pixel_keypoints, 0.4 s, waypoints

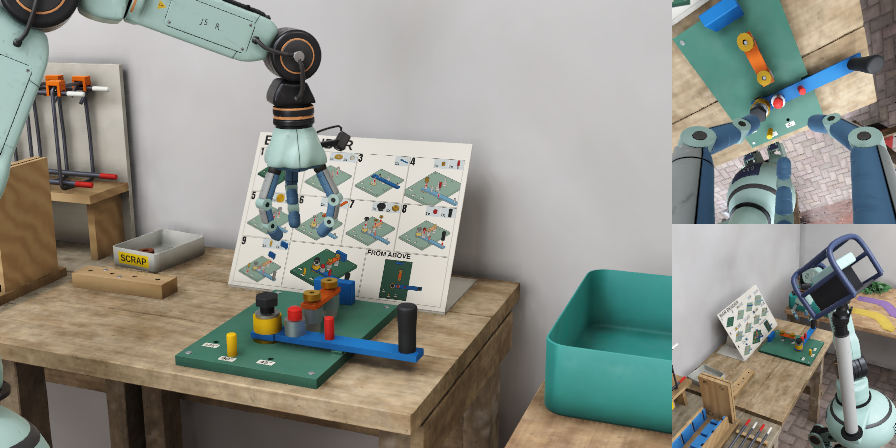R -56 3 1452, 3 97 25, 17 25 -95, 60, tips 0 -38 146, 33 19 146, -33 19 147. Base. Camera 570, -2 -96 -26

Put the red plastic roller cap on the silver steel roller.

R459379500458488501466509498t500500500i501500500m500500500 B500500500
